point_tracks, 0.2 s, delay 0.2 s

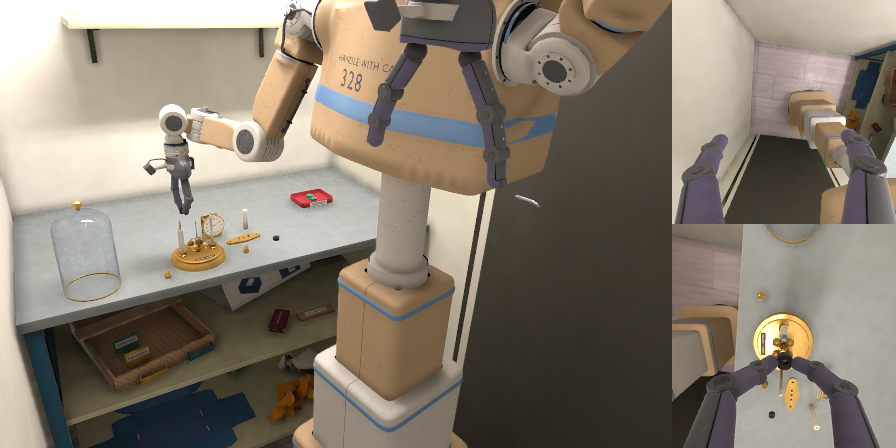R -406 -43 1337, -3 90 43, -62 -35 70, 14, tips 0 -15 145, 0 16 146. L 90 -70 481, -3 90 43, -65 -35 68, 126, tips 0 75 146, 0 -74 147. Base. Camera 1507, 4 -90 -43
0: (177.3, 163.7, 1.286)
1: (184.8, 208.9, 1.325)
2: (179.6, 204.7, 1.349)
3: (0.000, -0.015, 0.145)
4: (0.000, 0.016, 0.146)
10: (445.4, 14.2, 0.430)
11: (375.8, 132.7, 0.531)
12: (495.3, 170.9, 0.431)
13: (0.000, 0.075, 0.146)
14: (0.000, -0.074, 0.147)
base: (0.000, 0.000, 0.000)

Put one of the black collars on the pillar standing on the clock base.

0: (172.4, 168.4, 1.282)
1: (178.6, 212.9, 1.325)
2: (175.6, 210.3, 1.339)
3: (0.000, -0.004, 0.141)
4: (0.000, -0.001, 0.138)
10: (445.6, 13.8, 0.430)
11: (376.0, 132.3, 0.531)
12: (495.3, 170.3, 0.432)
